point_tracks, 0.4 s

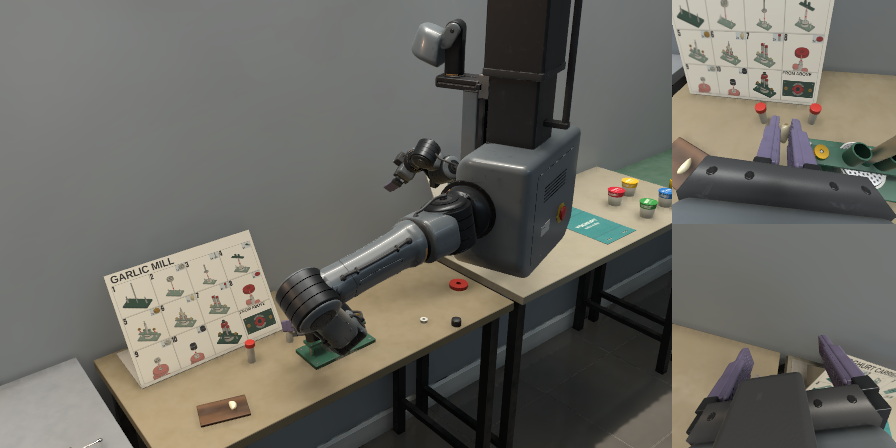R 191 -154 2128, -31 22 92, 50 -79 36, 94. L -116 256 1720, -59 19 78, 77 -14 62, 15. Base. Camera 1919, -4 -90 -43
0: (411.8, 162.2, 2.017)
1: (387.3, 187.9, 2.107)
2: (404.1, 160.1, 2.148)
10: (316.1, 320.2, 1.626)
11: (294.7, 322.3, 1.731)
12: (283.4, 325.5, 1.709)
base: (0.000, 0.000, 0.000)

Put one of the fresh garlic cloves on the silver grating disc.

0: (411.8, 162.3, 2.017)
1: (387.3, 188.0, 2.108)
2: (404.2, 160.2, 2.149)
10: (317.2, 321.9, 1.627)
11: (305.4, 314.9, 1.743)
12: (293.4, 315.9, 1.730)
